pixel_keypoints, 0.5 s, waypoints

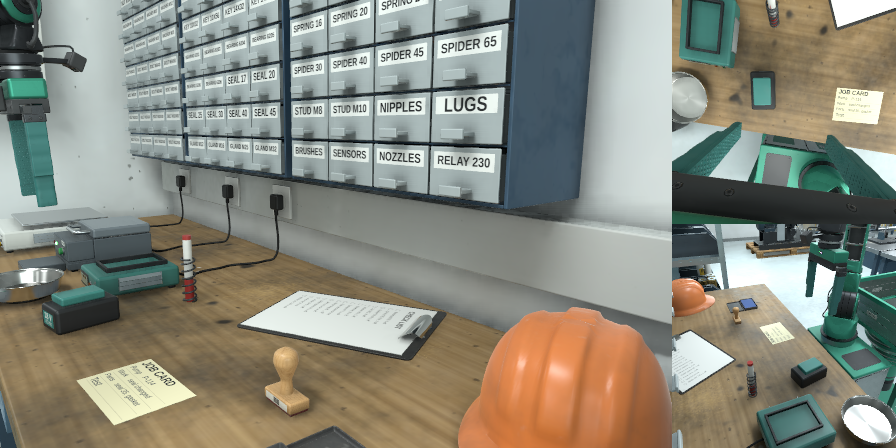R -456 -48 810, 4 97 23, 62 16 -77, 128. Camera 347, 0 -98 -18

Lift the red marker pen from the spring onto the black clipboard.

R228374556252466556276478624
